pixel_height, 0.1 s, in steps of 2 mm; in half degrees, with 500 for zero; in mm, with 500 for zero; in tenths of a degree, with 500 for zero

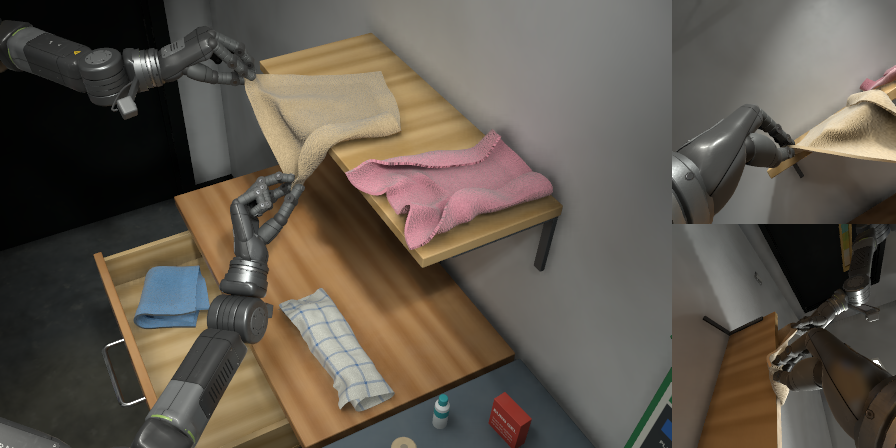R -75 745 893, 73 -46 51, -66 -24 71, 1, tips 16 37 126, 27 52 126, 6 54 127, -10 43 56, -22 42 51. L -149 635 1049, 82 53 19, -52 85 -12, 0, tips 15 -37 126, 23 -48 125, 9 -51 127, -10 -43 56, -22 -42 51. Base. Camera 1771, 0 68 73, 100 1 0

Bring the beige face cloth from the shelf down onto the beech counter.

R290186514500500502499t502528489i494486495m499486493r500500500l501499501 L246072568500500500500t502473489i497512495m496513493r500500500l501501500
